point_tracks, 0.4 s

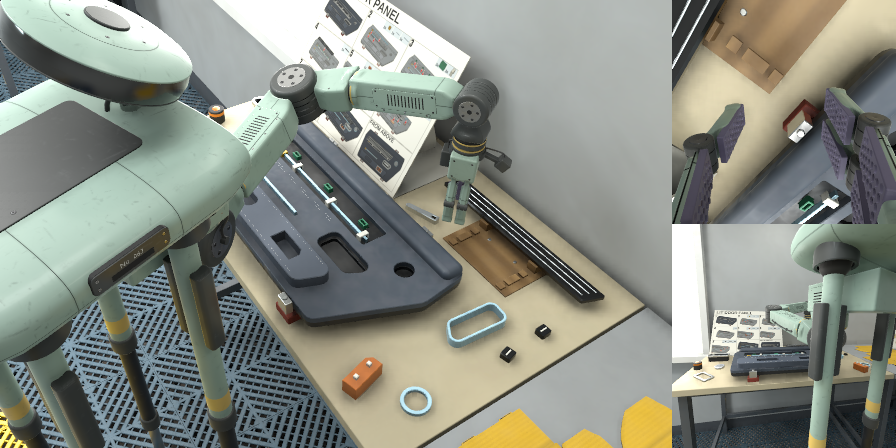R 249 -40 1430, -2 73 69, -32 65 -69, 62. Base. Camera 1903, 0 -72 -69
0: (465.1, 156.8, 1.348)
1: (460.5, 190.9, 1.459)
2: (452.6, 216.2, 1.402)
base: (0.000, 0.000, 0.000)

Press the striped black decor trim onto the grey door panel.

0: (517.6, 168.6, 1.374)
1: (519.1, 204.7, 1.476)
2: (494.4, 222.4, 1.437)
